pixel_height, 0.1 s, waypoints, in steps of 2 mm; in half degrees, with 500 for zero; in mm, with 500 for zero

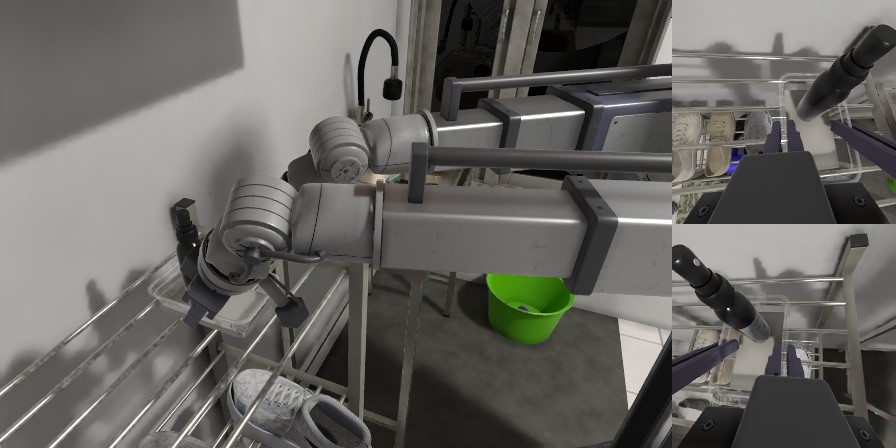R -138 399 504, -59 80 9, 39 18 90, 7. L -179 399 423, -47 80 36, 39 -18 90, 8. Camera 1387, -1 54 84, 100 1 0

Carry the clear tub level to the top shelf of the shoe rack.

R240270494500500500522 L198313493500500500521
